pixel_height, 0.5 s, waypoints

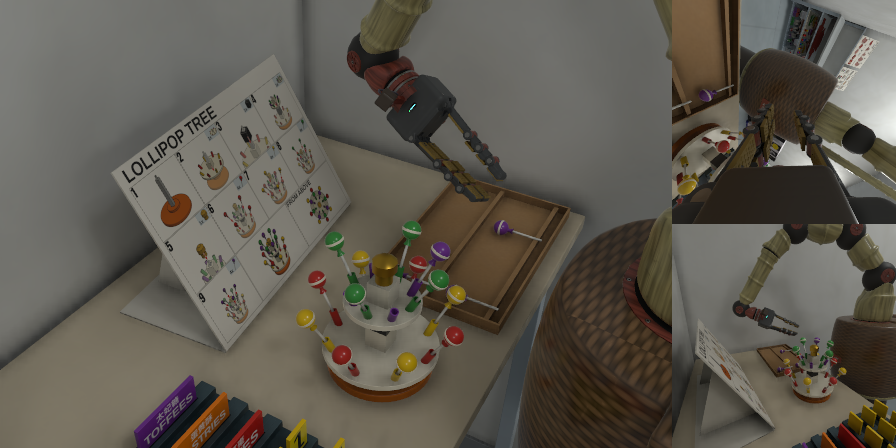R 215 593 919, 56 37 -74, 57 -82 2, 32. Base. Camera 788, 0 59 81, 100 0 0

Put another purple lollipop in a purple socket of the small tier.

R494178166481453545500 B500500500
